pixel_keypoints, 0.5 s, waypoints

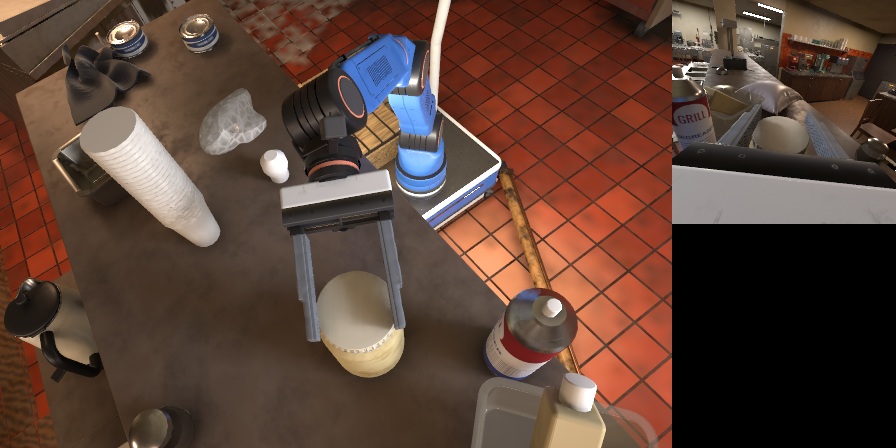R 21 108 455, 13 93 -34, -98 17 8, 82. Camera 1791, -16 -48 -86

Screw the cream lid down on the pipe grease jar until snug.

R507512524568652535478673535
